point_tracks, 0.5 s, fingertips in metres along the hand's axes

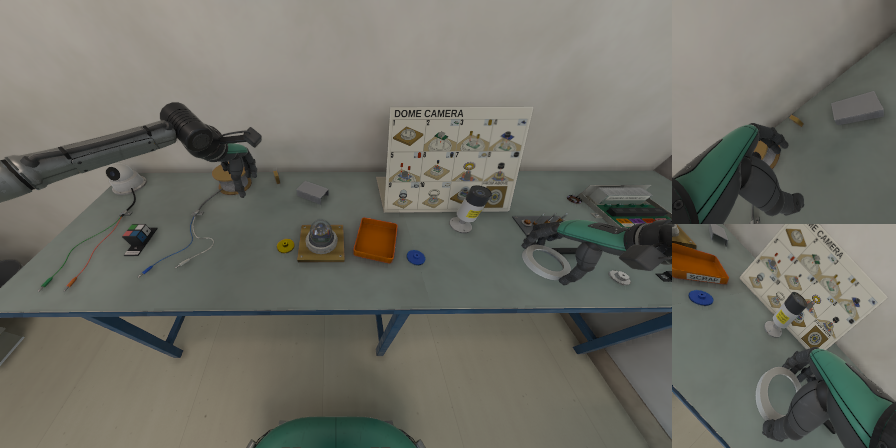R 451 78 478, 0 67 74, -24 -72 65, 76, tips 15 2 124, 21 93 125, 4 94 125, -13 89 122, -28 90 109. L -238 -111 597, 0 67 74, -1 74 -67, 67, tips 15 -6 125, 24 -88 126, 6 -88 125, -10 -40 66, -21 -39 60. Base. Head 0 32. Camera 1176, 0 -68 -74
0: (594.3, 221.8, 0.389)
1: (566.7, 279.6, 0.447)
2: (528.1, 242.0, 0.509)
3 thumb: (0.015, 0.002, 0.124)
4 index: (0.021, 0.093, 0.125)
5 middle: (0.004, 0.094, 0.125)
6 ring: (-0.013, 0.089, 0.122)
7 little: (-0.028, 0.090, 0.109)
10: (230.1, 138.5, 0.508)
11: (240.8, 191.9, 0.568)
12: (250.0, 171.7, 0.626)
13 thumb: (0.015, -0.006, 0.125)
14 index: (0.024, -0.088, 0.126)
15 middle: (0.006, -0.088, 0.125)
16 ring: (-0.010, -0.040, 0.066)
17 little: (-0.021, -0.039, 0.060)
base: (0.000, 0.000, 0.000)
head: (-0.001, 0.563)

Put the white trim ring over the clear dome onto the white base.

0: (528.0, 205.2, 0.389)
1: (505.2, 262.4, 0.451)
2: (480.2, 231.6, 0.505)
3 thumb: (0.015, 0.011, 0.125)
4 index: (0.021, 0.090, 0.126)
5 middle: (0.004, 0.091, 0.126)
6 ring: (-0.013, 0.088, 0.122)
10: (230.3, 138.6, 0.509)
11: (240.9, 192.0, 0.568)
12: (250.1, 171.8, 0.627)
13 thumb: (0.015, -0.005, 0.125)
16 ring: (-0.010, -0.041, 0.065)
17 little: (-0.021, -0.039, 0.059)
